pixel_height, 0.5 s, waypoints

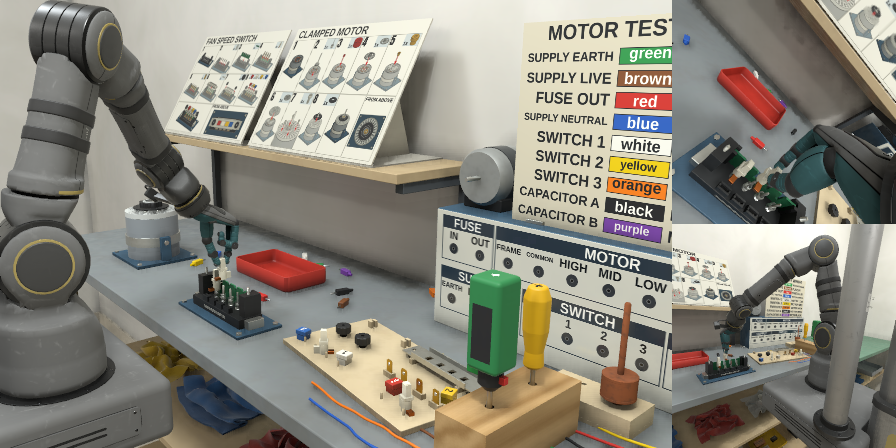R -209 335 1137, 3 100 1, 81 -3 58, 0, tips 13 29 105, 13 47 106, 6 38 52. Base. Camera 442, 0 23 97, 100 0 0

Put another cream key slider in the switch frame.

R222265092498496502500t502511497i502488496m500500500 B500501500
